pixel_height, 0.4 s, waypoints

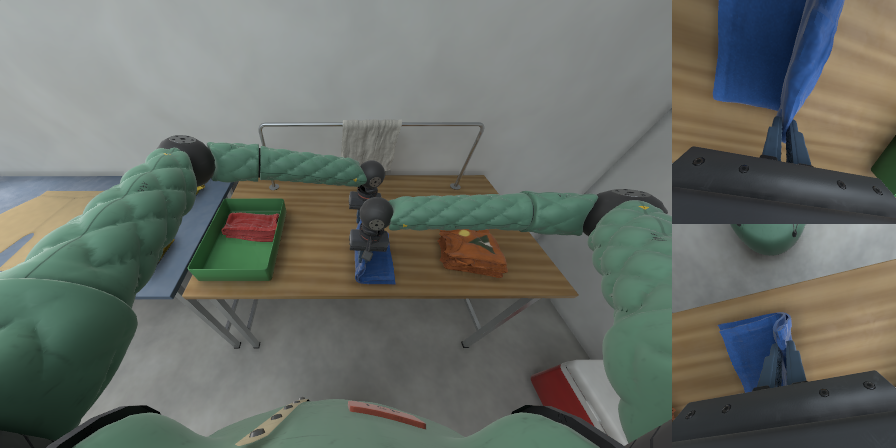R 89 617 426, -8 100 1, -100 -8 -1, 8. L 95 620 608, -8 100 0, -100 -8 -1, 8. Base. Head 0 46. Camera 730, 0 73 69, 100 0 0

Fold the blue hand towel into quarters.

R374261095500500508498 L369222092501500508497 B500500500
